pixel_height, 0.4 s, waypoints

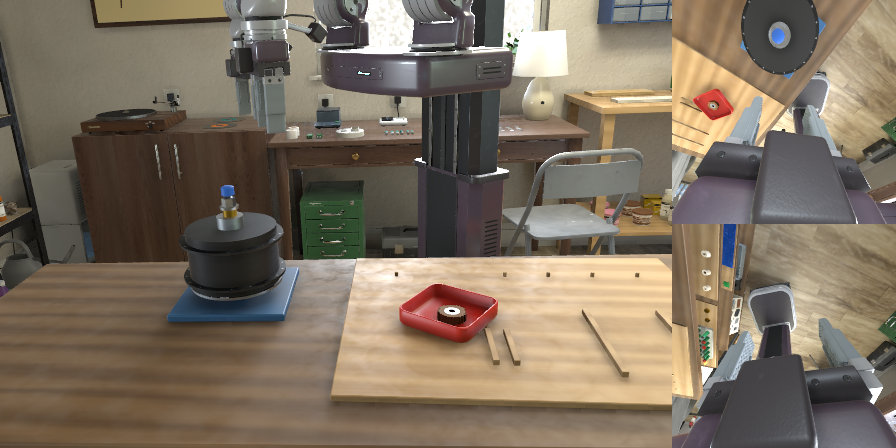R -195 165 1293, 0 100 0, -45 0 89, 94. L -108 134 907, -1 100 0, -32 0 95, 60. Base. Camera 412, -1 32 95, 100 4 0

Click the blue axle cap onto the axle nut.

R251110247500500500500 L272124274501500499500 B500500500
